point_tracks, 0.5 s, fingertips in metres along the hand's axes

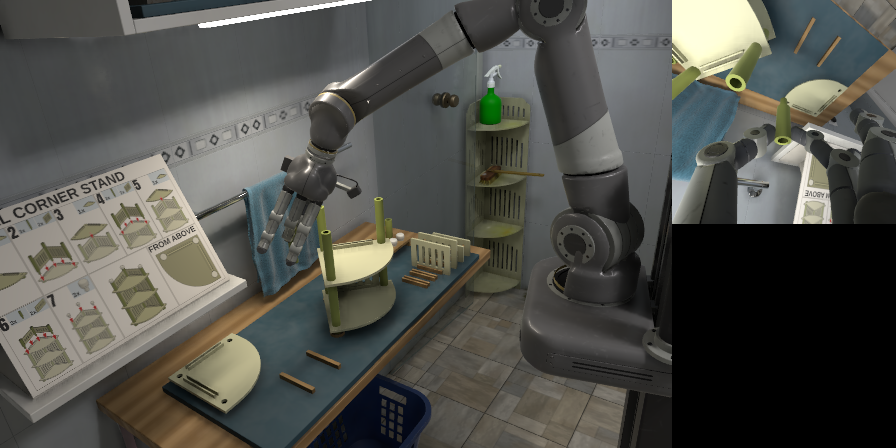R -92 12 1148, -34 81 48, -23 42 -88, 16, tips 0 -22 175, 30 95 176, 0 17 177, -30 102 174. Base. Camera 802, -9 -90 -42
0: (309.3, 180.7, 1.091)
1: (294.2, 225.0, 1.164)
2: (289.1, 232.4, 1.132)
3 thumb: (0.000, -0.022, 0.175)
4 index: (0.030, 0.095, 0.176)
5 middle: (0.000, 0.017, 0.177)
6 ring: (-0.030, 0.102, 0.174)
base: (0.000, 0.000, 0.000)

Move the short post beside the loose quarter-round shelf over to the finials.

0: (334.3, 156.5, 1.170)
1: (320.6, 199.1, 1.245)
2: (316.4, 202.6, 1.228)
3 thumb: (0.000, -0.018, 0.174)
5 middle: (0.000, 0.010, 0.175)
6 ring: (-0.030, 0.108, 0.170)
